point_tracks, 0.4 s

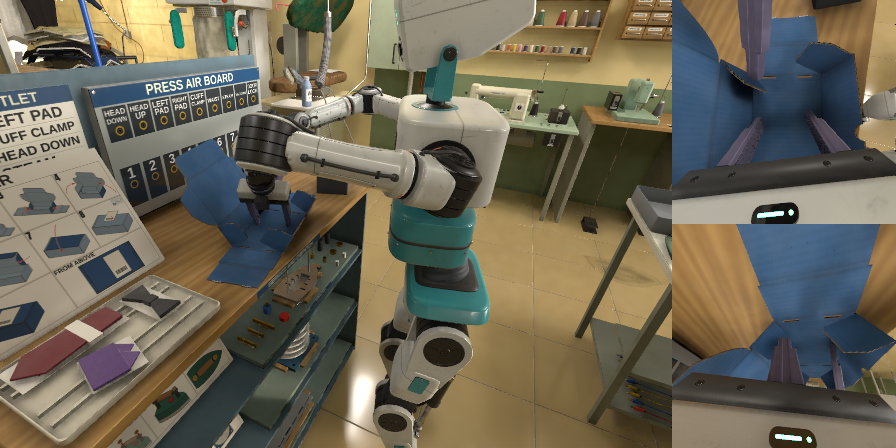R -212 -81 1101, -36 93 -6, 84 29 -45, 0. L -185 -9 1039, 1 53 85, 100 6 -4, 79. Base. Camera 525, 3 -87 -49
0: (281.3, 161.6, 1.109)
1: (264.8, 196.2, 1.106)
2: (269.7, 197.9, 1.097)
10: (264.9, 195.7, 0.937)
11: (288.8, 220.9, 1.037)
12: (255.4, 218.9, 1.041)
base: (0.000, 0.000, 0.000)

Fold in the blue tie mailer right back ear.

0: (275.6, 166.4, 1.104)
1: (258.8, 201.1, 1.101)
2: (263.6, 202.8, 1.091)
10: (265.3, 198.5, 0.941)
11: (289.2, 223.5, 1.040)
12: (255.8, 221.6, 1.045)
